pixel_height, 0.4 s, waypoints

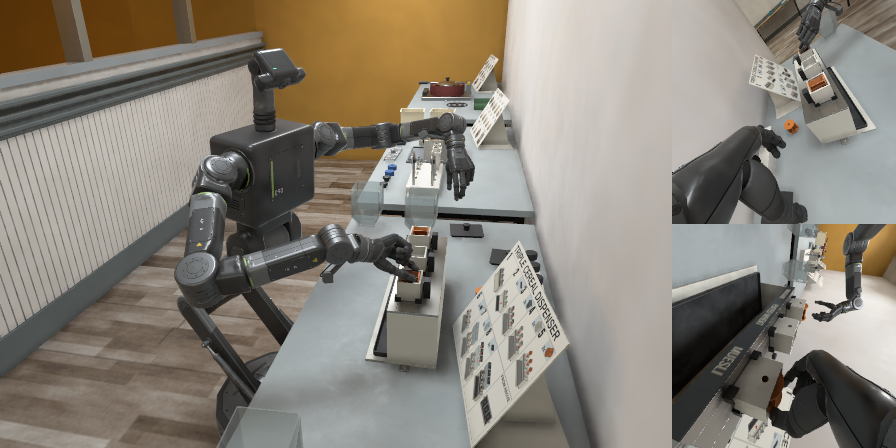R 160 611 1095, 83 51 -24, 28 -1 96, 19, tips 15 23 124, 15 70 126, 7 44 74, -10 40 65, -22 39 59. L 357 579 1558, -1 100 -2, -9 1 100, 79, tips 15 3 124, 22 -97 126, 6 -85 124, -9 -40 67, -22 -39 60. Base. Camera 831, -2 40 92, 100 4 0

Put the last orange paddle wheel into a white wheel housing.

R411271220500500500499t500500500i500500500m500500499r500500500l500500500 L453190252500500500493t500509499i493491498m501542454r500500500l500500499 B500500500
